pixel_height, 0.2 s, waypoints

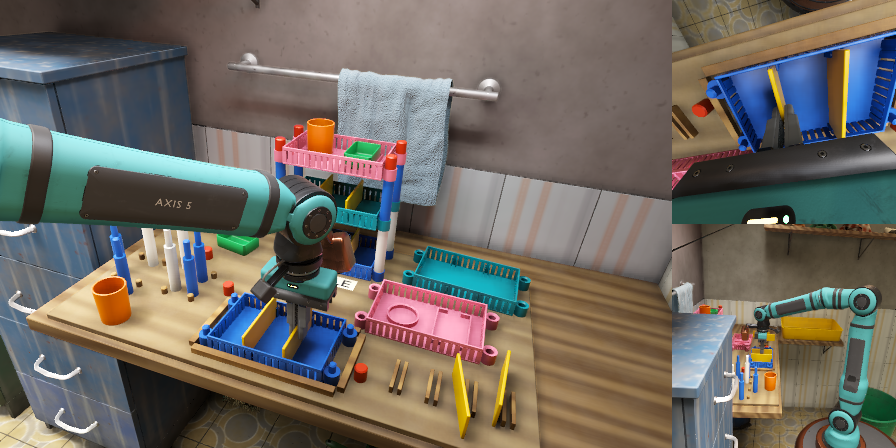R -38 510 559, 0 100 0, -95 0 32, 4. Camera 563, 2 48 88, 100 -5 0

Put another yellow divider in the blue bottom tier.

R298329051500500500510
